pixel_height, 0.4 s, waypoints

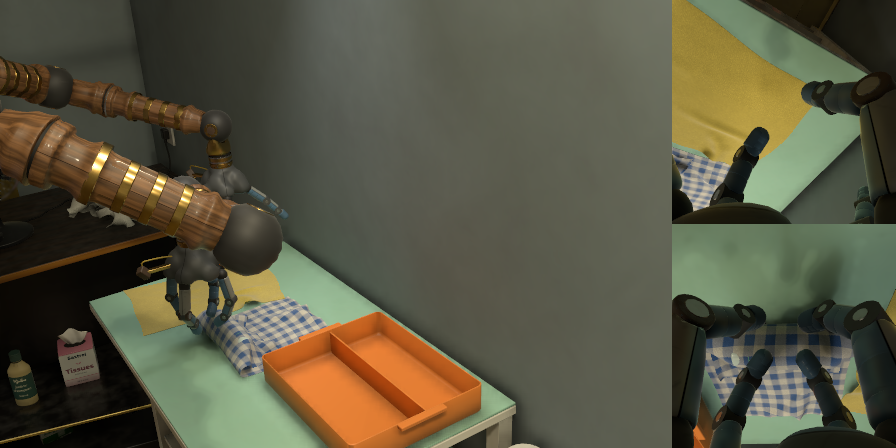R -343 816 1425, 1 100 0, 27 0 96, 50, tips 0 -37 178, 32 0 178, 0 32 178, -31 0 178. L -335 792 1832, 0 100 -1, -24 1 97, 53, tips 0 37 179, 146 0 157, 0 -36 179, -146 0 157. Base. Camera 900, -3 40 92, 100 7 0

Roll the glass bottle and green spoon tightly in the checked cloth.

R206324063500499500494t500505499i497500499m500497499r503500499 L230229109500500500499t500499500i500500500m500500500r500500500 B500500500
